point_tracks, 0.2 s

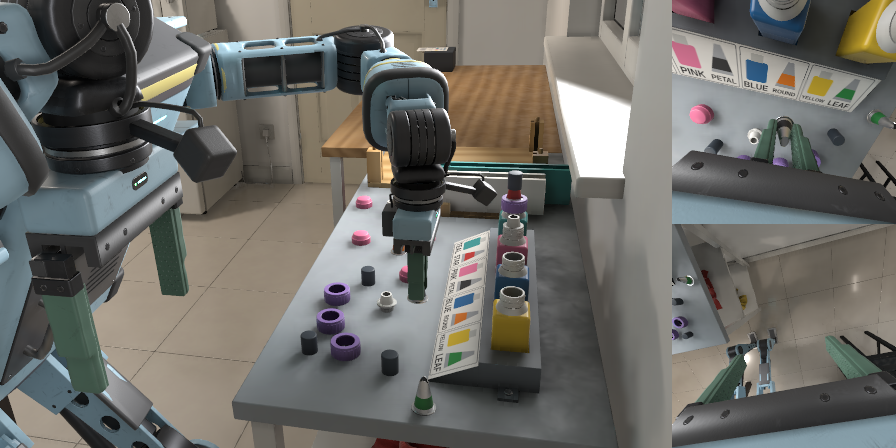R -142 69 466, 5 91 41, -23 41 -88, 110. L 111 84 897, 5 92 40, -25 40 -88, 20. Base. Camera 515, -5 -91 -41
0: (100.7, 158.7, 0.417)
1: (175.1, 275.9, 0.524)
2: (82.5, 376.5, 0.409)
10: (416.9, 202.7, 0.849)
11: (414.7, 291.8, 0.879)
12: (418.8, 277.7, 0.914)
base: (0.000, 0.000, 0.000)

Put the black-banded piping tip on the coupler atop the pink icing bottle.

0: (101.1, 158.4, 0.417)
1: (175.3, 275.6, 0.524)
2: (82.9, 376.0, 0.409)
10: (444.2, 173.4, 0.856)
11: (441.3, 261.7, 0.889)
12: (443.9, 250.7, 0.919)
